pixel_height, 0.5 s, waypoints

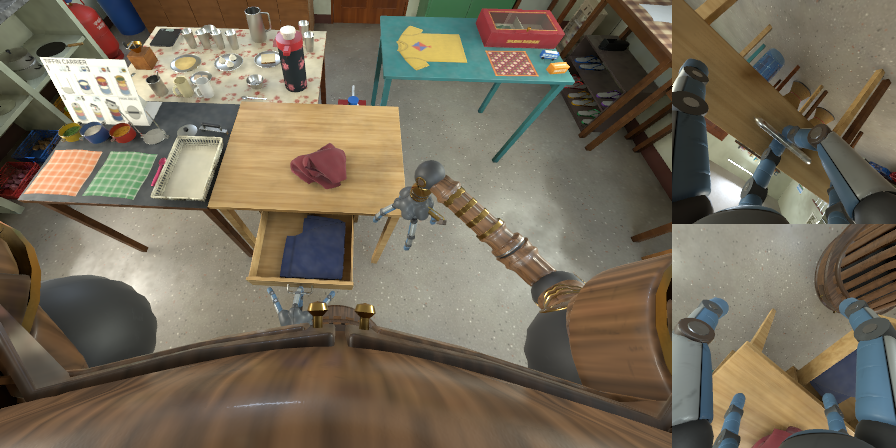R 264 846 428, 0 100 0, -100 0 4, 195, tips 0 -110 179, 109 0 179, 0 109 179, -109 0 179. L -146 1031 194, 4 43 90, -3 90 -43, 0, tips 0 10 179, 131 0 169, 0 -5 177, -128 0 172. Base. Camera 1077, 0 90 44, 100 0 0

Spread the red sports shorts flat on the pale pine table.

R404219231 L300291048500500500535t500518500i514500489m500479502r481500485 B500500500
